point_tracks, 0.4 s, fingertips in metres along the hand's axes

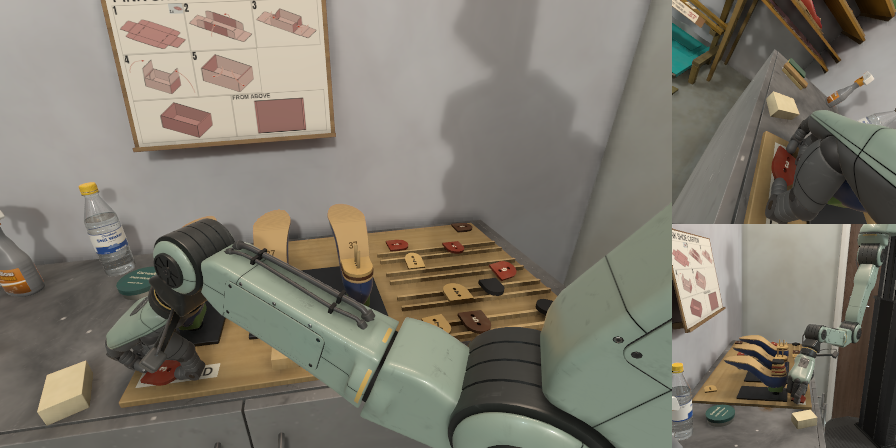R -264 231 502, 8 83 55, -98 -5 20, 27, tips 22 24 130, 22 88 130, 8 53 88, -14 48 78. Base. Camera 423, -5 -90 -43
0: (132.8, 320.5, 0.436)
1: (178.7, 373.5, 0.498)
2: (152.2, 369.3, 0.507)
3 thumb: (0.022, 0.024, 0.130)
4 index: (0.022, 0.088, 0.130)
5 middle: (0.008, 0.053, 0.088)
6 ring: (-0.014, 0.048, 0.078)
base: (0.000, 0.000, 0.000)

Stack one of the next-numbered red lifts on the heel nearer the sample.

0: (120.0, 290.0, 0.414)
1: (165.5, 348.8, 0.477)
2: (146.7, 346.2, 0.484)
3 thumb: (0.023, 0.029, 0.127)
4 index: (0.023, 0.082, 0.129)
5 middle: (0.008, 0.053, 0.084)
6 ring: (-0.014, 0.049, 0.074)
